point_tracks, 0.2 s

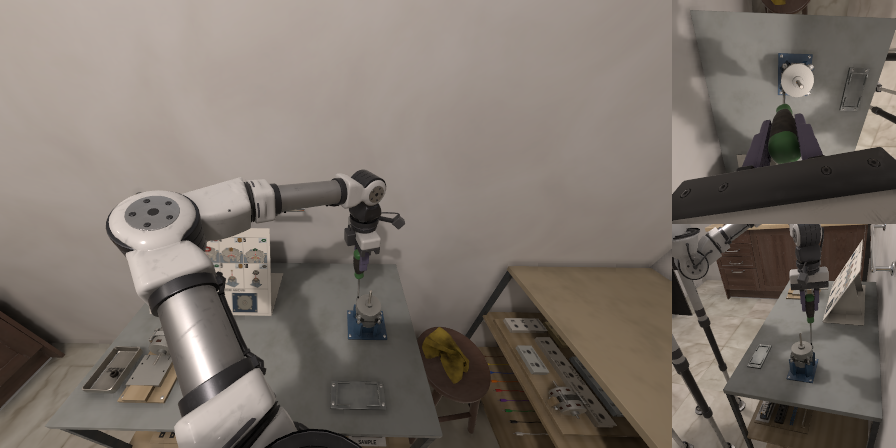R 68 103 616, 1 81 58, 24 56 -79, 29. Base. Camera 707, 0 -81 -58
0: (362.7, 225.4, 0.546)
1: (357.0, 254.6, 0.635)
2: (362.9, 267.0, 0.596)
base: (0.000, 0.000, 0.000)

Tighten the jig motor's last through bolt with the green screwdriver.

0: (362.9, 225.8, 0.547)
1: (358.6, 258.4, 0.625)
2: (361.0, 263.5, 0.609)
